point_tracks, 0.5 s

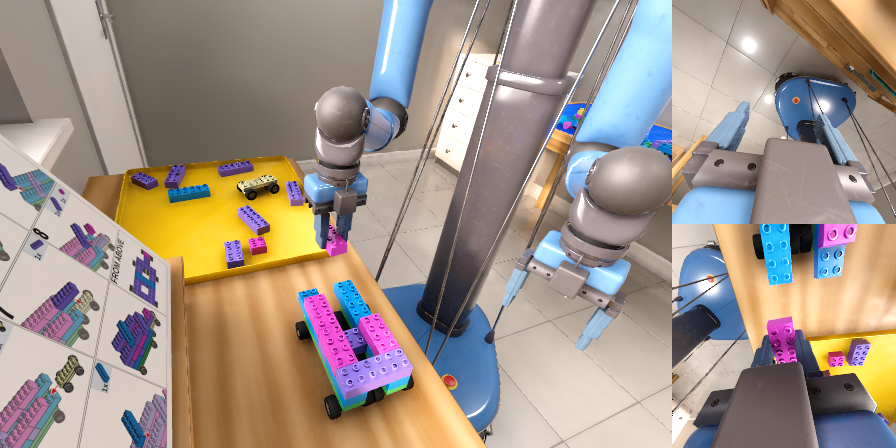R -8 24 624, -8 81 58, -89 20 -40, 31. L 308 135 507, -7 82 57, -71 -44 55, 94. Base. Camera 472, 7 -82 -57
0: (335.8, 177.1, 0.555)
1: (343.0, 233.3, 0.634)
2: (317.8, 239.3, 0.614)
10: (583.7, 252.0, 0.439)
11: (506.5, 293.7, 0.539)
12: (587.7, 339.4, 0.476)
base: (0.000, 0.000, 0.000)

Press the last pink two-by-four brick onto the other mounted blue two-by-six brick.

0: (361.9, 207.1, 0.476)
1: (358.8, 270.2, 0.547)
2: (347.1, 273.0, 0.540)
10: (583.8, 252.2, 0.439)
11: (506.5, 293.8, 0.539)
12: (587.7, 339.6, 0.476)
